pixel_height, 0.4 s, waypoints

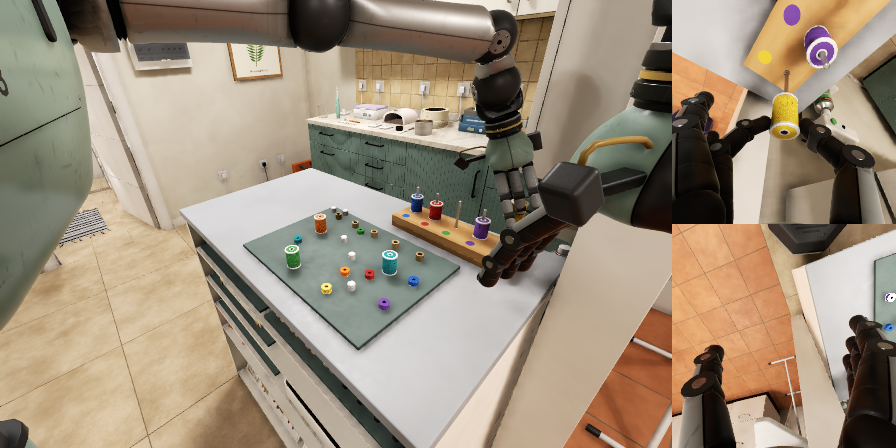R 183 178 160, 0 100 0, -44 0 90, 126, tips 0 -75 145, 23 74 147, 0 74 147, -23 74 147. L 354 279 550, 33 94 -13, 32 1 95, 26, tips 0 24 144, 23 -77 145, 0 -20 146, -23 -80 145. Base. Camera 422, -3 49 87, 100 5 0

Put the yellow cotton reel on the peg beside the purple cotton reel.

R596315244 L512219104500500500486t500491497i500500500m500513495r500500500 B500500500
